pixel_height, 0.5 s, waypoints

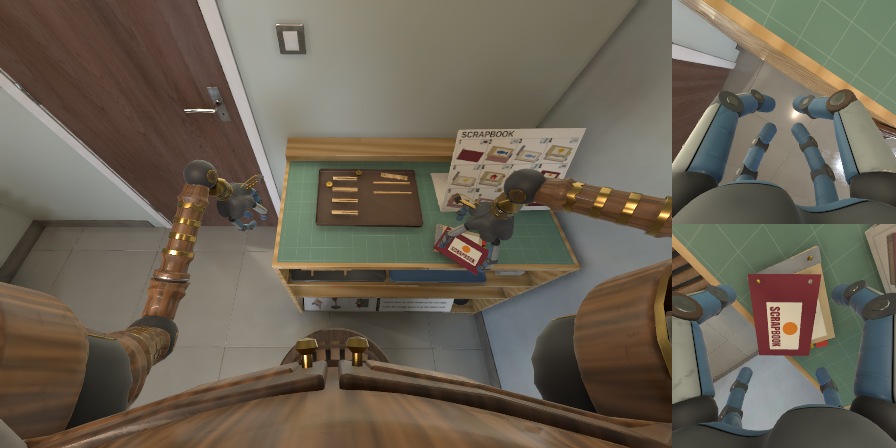R 437 763 373, 0 100 -1, 99 0 12, 161, tips 0 -90 179, 90 0 179, 0 91 179, -90 0 179. L -297 814 503, 24 96 14, 94 -20 -27, 40, tips 0 30 179, 30 0 179, 0 -29 179, -30 0 179. Base. Camera 849, 0 87 50, 100 0 0

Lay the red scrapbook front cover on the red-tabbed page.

R462247033501500501499t500500500i500500500m500500501r500500500 L255214034500500500501i500500500m500500500r499500500 B500500500
